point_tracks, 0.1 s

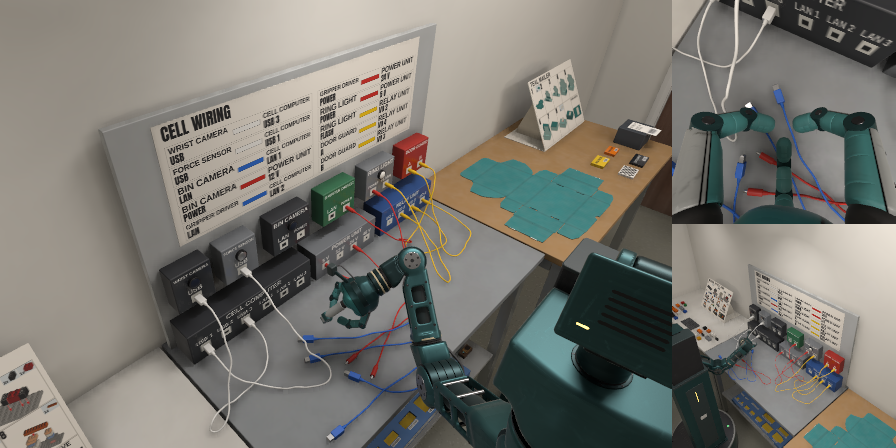R -9 226 1149, -58 56 60, 63 -16 76, 24, tips 0 -20 136, 17 10 137, -17 10 137. Base. Camera 976, 1 -79 -61
0: (361.3, 292.4, 1.078)
1: (325.5, 318.4, 1.133)
2: (337.0, 312.9, 1.166)
3: (0.000, -0.020, 0.136)
4: (0.017, 0.010, 0.137)
5: (-0.017, 0.010, 0.137)
base: (0.000, 0.000, 0.000)

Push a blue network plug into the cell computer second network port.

0: (358.8, 292.1, 1.093)
1: (322.3, 318.6, 1.142)
2: (335.7, 318.4, 1.171)
3: (0.000, -0.020, 0.137)
5: (-0.018, 0.010, 0.137)
